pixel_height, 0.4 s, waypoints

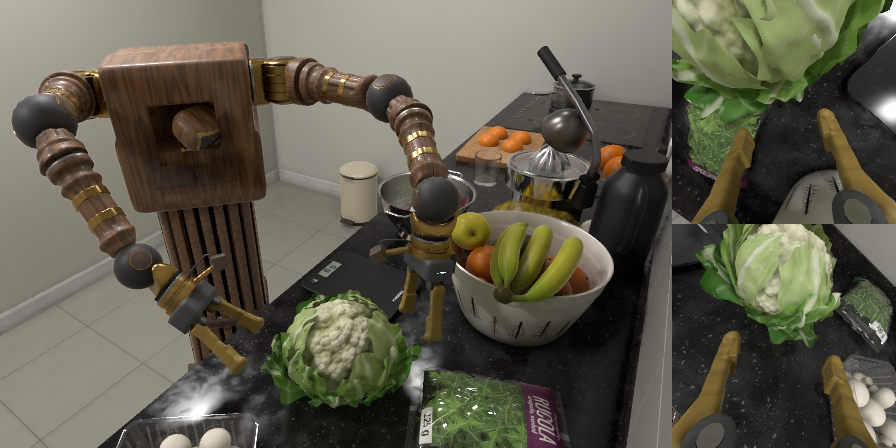R -164 533 547, 76 62 -19, -8 -20 -98, 100. L 126 529 591, -9 98 -19, -31 16 94, 80. Camera 621, -2 50 87, 100 3 0

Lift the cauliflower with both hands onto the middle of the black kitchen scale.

R247348073 L419324077
